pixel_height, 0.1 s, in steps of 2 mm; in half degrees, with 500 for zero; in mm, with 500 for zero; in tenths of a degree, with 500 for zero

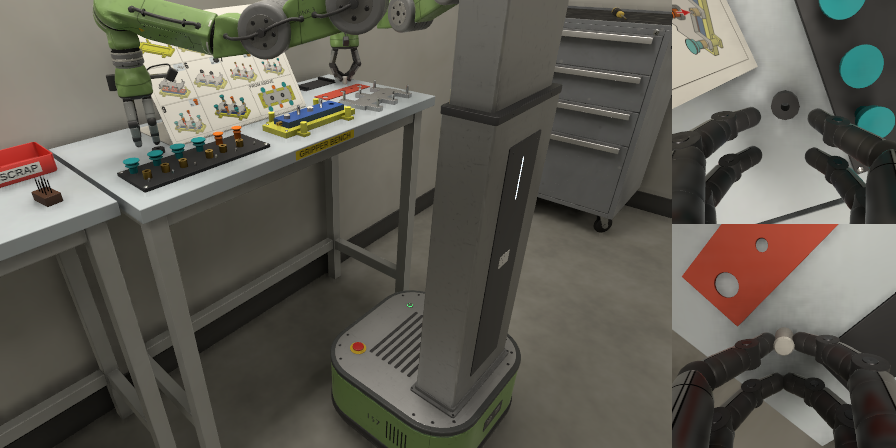R 21 376 1604, 0 100 0, -100 0 -8, 11, tips 18 -13 146, 18 14 146, -18 5 144, -18 -7 144. L -424 350 990, 0 100 0, 37 0 -93, 37, tips 18 26 147, 18 -27 147, -18 -26 147, -18 27 147. Base. Camera 1258, -1 51 86, 100 2 0

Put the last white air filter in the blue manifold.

R343071448500500500489t500508497i500488495m500494498r500506498 L145134454500500500499i500500500m500500500r500500500 B500500500
